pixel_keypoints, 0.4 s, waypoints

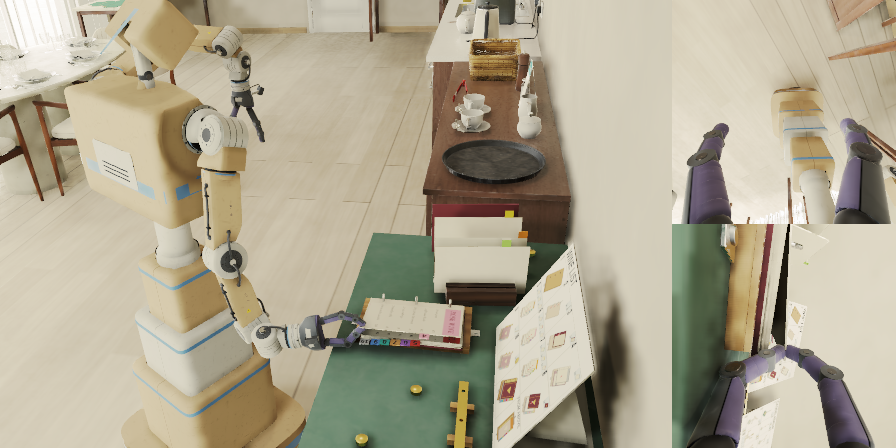R 59 248 1510, 97 -17 -14, -21 -92 -32, 0, tips 0 -5 144, 0 6 146. L -291 -295 2025, 5 87 48, 73 29 -61, 126, tips 0 75 146, 0 -74 147. Base. Camera 1007, -6 -87 -48

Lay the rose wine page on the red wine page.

R475664498524660499521645497t500496500i500504500 L406310500 B500500500
